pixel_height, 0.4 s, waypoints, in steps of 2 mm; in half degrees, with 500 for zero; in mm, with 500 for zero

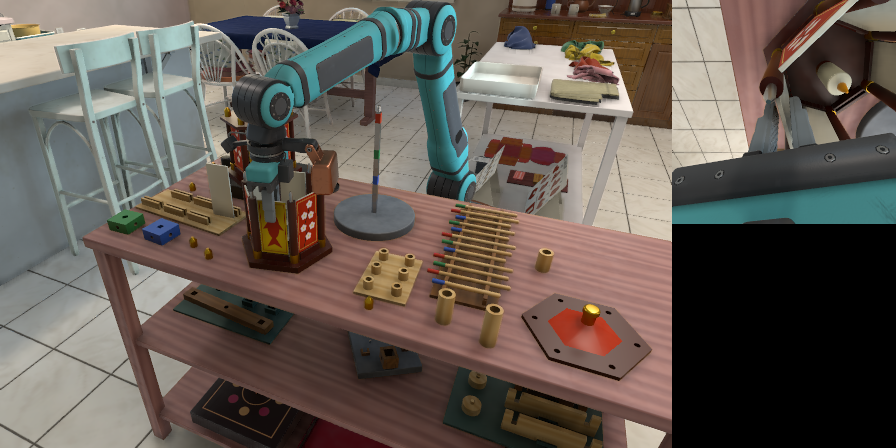R -128 449 795, 0 100 0, 20 0 98, 15. Camera 1336, 0 51 86, 100 0 0

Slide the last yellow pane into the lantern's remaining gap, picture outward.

R270203454500500500500
